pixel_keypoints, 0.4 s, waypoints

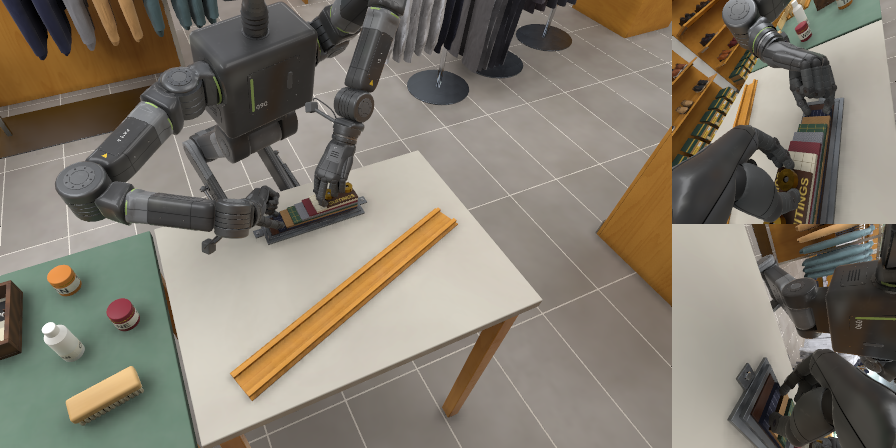R -146 -13 1111, 57 32 76, -40 -70 59, 12, tips 14 27 124, 15 66 125, 6 43 73, -10 41 65, -21 40 59. L -20 -78 1115, 0 64 76, 44 -68 58, 29, tips 15 -26 125, 24 -63 126, 8 -77 127, -10 -41 66, -21 -39 59. Base. Camera 872, 0 -65 -76

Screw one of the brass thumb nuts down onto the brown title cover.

R405466503443500501438484505t501500500i500500500m500500500r500500499l500500500 L490398500493448493489455509t503468488i498514494m498520493r500500496l501500497 B500500500
